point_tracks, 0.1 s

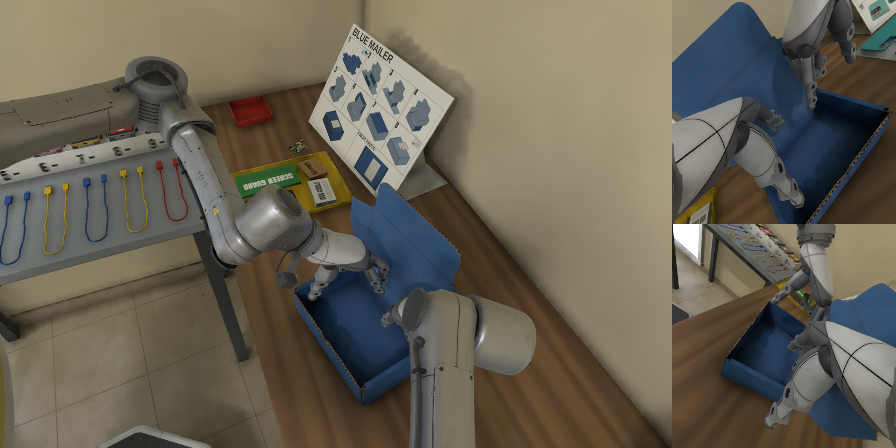R 114 203 730, 1 68 74, -48 -64 60, 71, tips 9 -8 134, 17 111 135, 6 48 88, -11 43 81. L 20 120 809, 2 67 74, -98 17 -13, 104, tips 9 10 133, 25 -111 135, 7 -112 135, -11 -43 71. Base. Camera 795, -1 -68 -74
0: (415.0, 308.6, 0.642)
1: (422.5, 372.2, 0.703)
2: (390.3, 326.5, 0.758)
3: (0.009, -0.008, 0.134)
4: (0.017, 0.111, 0.135)
5: (0.006, 0.048, 0.088)
6: (-0.011, 0.043, 0.081)
10: (346.1, 247.7, 0.720)
11: (312.1, 296.8, 0.801)
12: (379.4, 283.7, 0.817)
13: (0.009, 0.010, 0.133)
14: (0.025, -0.111, 0.135)
15: (0.007, -0.112, 0.135)
16: (-0.011, -0.043, 0.071)
base: (0.000, 0.000, 0.000)

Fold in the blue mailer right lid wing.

0: (414.9, 308.6, 0.642)
1: (422.5, 372.2, 0.703)
2: (390.2, 326.5, 0.758)
3: (0.009, -0.010, 0.133)
4: (0.016, 0.112, 0.134)
5: (0.006, 0.047, 0.081)
6: (-0.011, 0.043, 0.072)
10: (346.1, 247.7, 0.721)
11: (312.2, 296.7, 0.801)
12: (379.3, 283.8, 0.817)
14: (0.025, -0.113, 0.135)
15: (0.006, -0.112, 0.135)
